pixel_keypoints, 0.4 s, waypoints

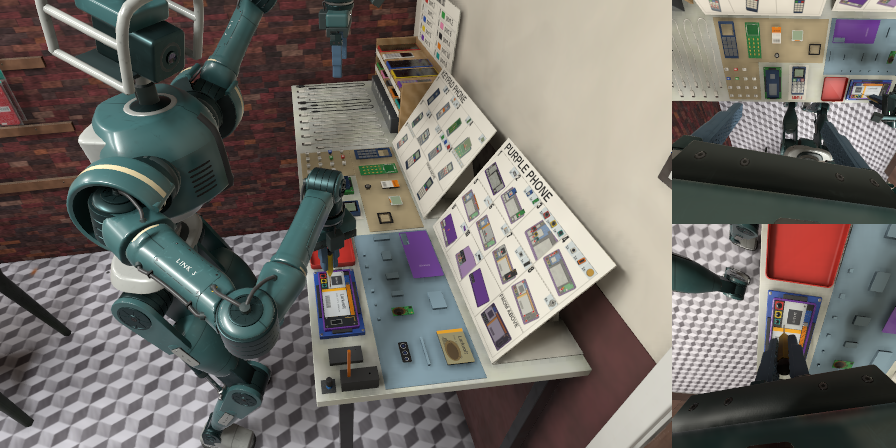R -15 85 946, 2 76 65, 89 -31 33, 13. L 10 -385 1025, 2 76 65, -11 65 -75, 110. Base. Camera 776, -2 -76 -65

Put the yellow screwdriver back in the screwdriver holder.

R490496503488558508497557497 L502176500 B500500500
